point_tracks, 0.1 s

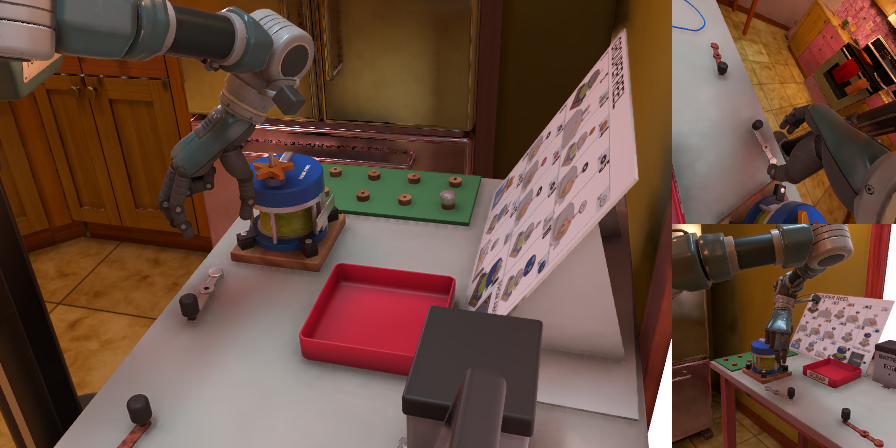R -151 -8 868, 6 85 52, -93 24 -29, 60, tips 15 10 124, 24 84 125, 6 84 125, -10 40 66, -21 39 59. Base. Camera 554, -6 -85 -52
0: (199.1, 128.7, 0.805)
1: (245.4, 209.3, 0.880)
2: (183.4, 224.7, 0.857)
3: (0.015, 0.010, 0.124)
4: (0.024, 0.084, 0.125)
5: (0.006, 0.084, 0.125)
6: (-0.010, 0.040, 0.066)
7: (-0.021, 0.039, 0.059)
base: (0.000, 0.000, 0.000)

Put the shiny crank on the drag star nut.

0: (193.4, 136.6, 0.802)
1: (238.4, 215.0, 0.880)
2: (179.3, 235.3, 0.847)
3: (0.016, 0.009, 0.124)
4: (0.024, 0.085, 0.125)
6: (-0.010, 0.040, 0.065)
